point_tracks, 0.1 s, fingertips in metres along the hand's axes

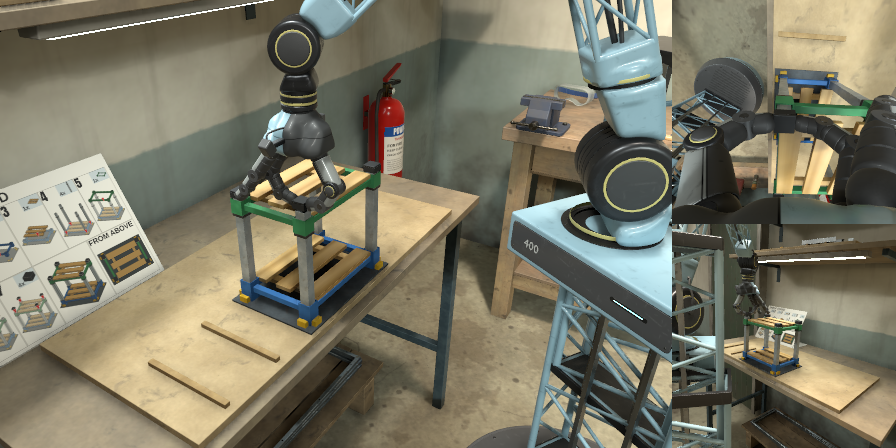R -59 -32 998, 0 88 47, -83 -25 49, 20, tips 0 -22 157, 30 117 164, 0 21 159, -30 126 155. Base. Camera 718, -2 -88 -47
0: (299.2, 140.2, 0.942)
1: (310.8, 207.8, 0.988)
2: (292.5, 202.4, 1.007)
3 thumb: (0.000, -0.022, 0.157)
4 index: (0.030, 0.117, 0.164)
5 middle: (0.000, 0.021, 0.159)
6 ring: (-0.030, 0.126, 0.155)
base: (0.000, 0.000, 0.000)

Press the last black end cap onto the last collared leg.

0: (299.7, 143.8, 0.944)
1: (307.8, 210.0, 0.994)
2: (296.2, 206.5, 1.007)
3 thumb: (0.000, -0.008, 0.149)
4 index: (0.030, 0.120, 0.161)
5 middle: (0.000, -0.002, 0.146)
6 ring: (-0.030, 0.126, 0.156)
